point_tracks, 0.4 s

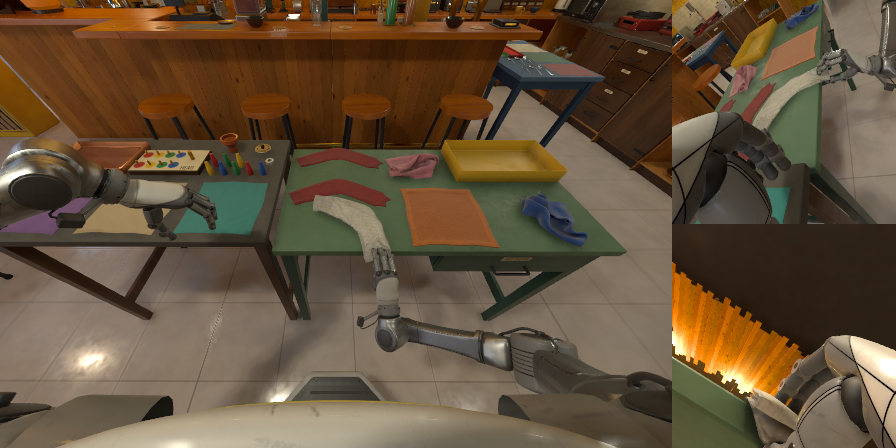R 129 106 724, -8 -70 71, -1 -71 -70, 32, tips 15 27 134, 25 75 135, 7 75 136, -12 73 131. L -342 13 530, 0 64 77, -87 38 -32, 69, tips 12 -8 134, 25 -94 135, 7 -93 135, -11 -94 131. Base. Head 0 50. Camera 1414, 0 -64 -77
0: (383.5, 289.7, 0.639)
1: (373.9, 260.5, 0.742)
2: (375.8, 250.8, 0.706)
3: (0.015, 0.027, 0.134)
4: (0.025, 0.075, 0.135)
5: (0.007, 0.075, 0.136)
6: (-0.012, 0.073, 0.131)
10: (159.9, 190.3, 0.437)
11: (169.4, 236.0, 0.515)
12: (210.0, 221.3, 0.544)
13: (0.012, -0.008, 0.134)
14: (0.025, -0.094, 0.135)
15: (0.007, -0.093, 0.135)
16: (-0.011, -0.094, 0.131)
base: (0.000, 0.000, 0.000)
head: (-0.002, 0.871)

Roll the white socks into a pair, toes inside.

0: (384.4, 289.3, 0.633)
1: (374.5, 259.3, 0.733)
2: (375.9, 251.8, 0.706)
3: (0.016, 0.034, 0.135)
4: (0.025, 0.068, 0.135)
5: (0.007, 0.067, 0.136)
6: (-0.012, 0.066, 0.131)
10: (160.0, 190.2, 0.437)
11: (169.5, 235.9, 0.515)
12: (210.1, 221.2, 0.544)
13: (0.011, -0.008, 0.134)
16: (-0.011, -0.095, 0.131)
